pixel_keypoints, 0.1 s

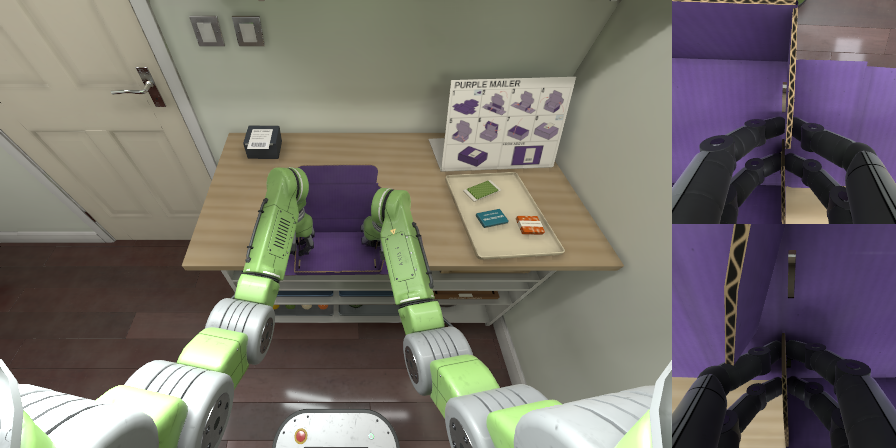R 118 42 890, -1 31 95, -100 3 -2, 0, tips 18 -6 147, 18 7 146, -18 8 146, -18 -6 145. L -106 67 858, 0 60 80, -100 1 -1, 0, tips 18 9 146, 18 -5 146, -18 -7 145, -18 6 146. Base. Head 0 53. Camera 758, 0 -60 -80

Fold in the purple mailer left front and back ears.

R544503507541522505535523506t500511495i500486494m500486494r500510495 L459501519459537516469537516t500488494i500517491m500518491r500482490 B500500500
